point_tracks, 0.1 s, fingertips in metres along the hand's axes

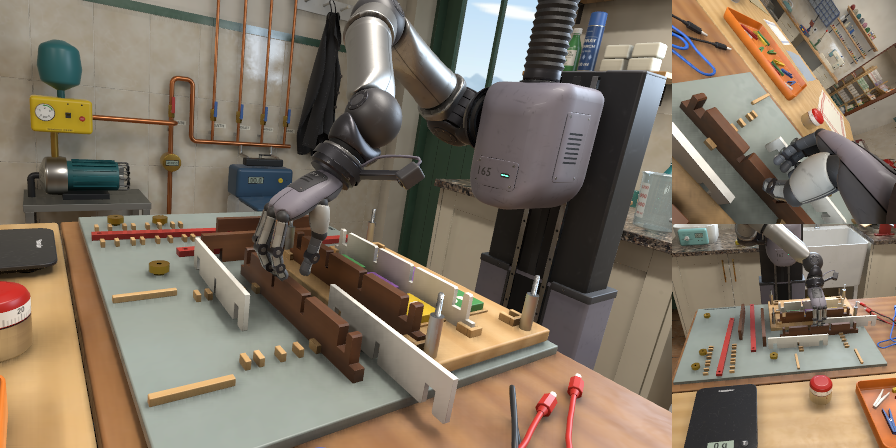R -49 51 525, -11 96 26, -83 5 -55, 18, tips 13 24 105, 18 55 105, 4 55 105, -11 55 102. Base. Camera 261, 12 -96 -25
0: (302.1, 164.1, 0.495)
1: (306.9, 264.9, 0.536)
2: (277.6, 268.3, 0.515)
3 thumb: (0.013, 0.024, 0.105)
4 index: (0.018, 0.055, 0.105)
5 middle: (0.004, 0.055, 0.105)
6 ring: (-0.011, 0.055, 0.102)
base: (0.000, 0.000, 0.000)

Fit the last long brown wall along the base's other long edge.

0: (301.9, 171.1, 0.496)
1: (306.9, 271.0, 0.538)
2: (277.3, 274.7, 0.517)
3 thumb: (0.012, 0.024, 0.105)
6 ring: (-0.011, 0.056, 0.103)
